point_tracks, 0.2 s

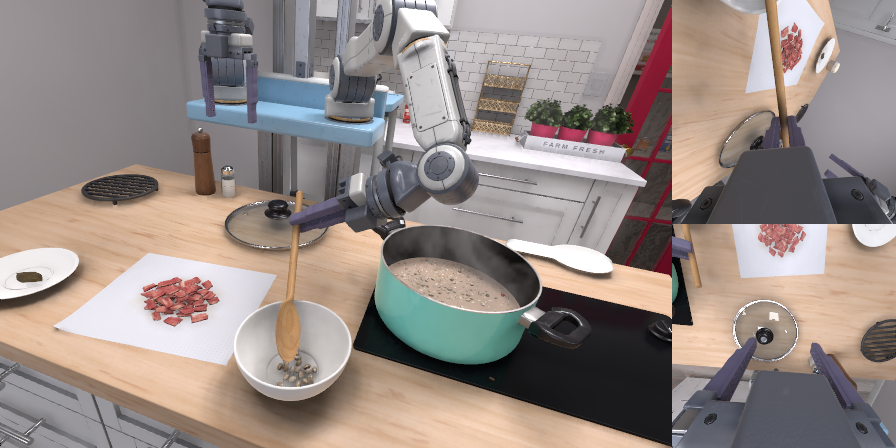R -203 -214 686, -8 88 46, -95 -21 24, 80. L -57 -3 580, -83 25 50, -55 -54 -64, 11. Camera 1321, 8 -88 -46
0: (226.2, 42.9, 0.631)
1: (253.1, 115.8, 0.674)
2: (207.8, 108.8, 0.698)
10: (363.9, 200.9, 0.520)
11: (294.3, 216.2, 0.571)
12: (305.8, 226.5, 0.590)

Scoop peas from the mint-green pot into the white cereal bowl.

0: (226.2, 42.8, 0.631)
1: (253.1, 115.7, 0.674)
2: (207.8, 108.7, 0.698)
10: (364.0, 200.8, 0.520)
11: (296.4, 218.0, 0.574)
12: (303.9, 224.6, 0.587)
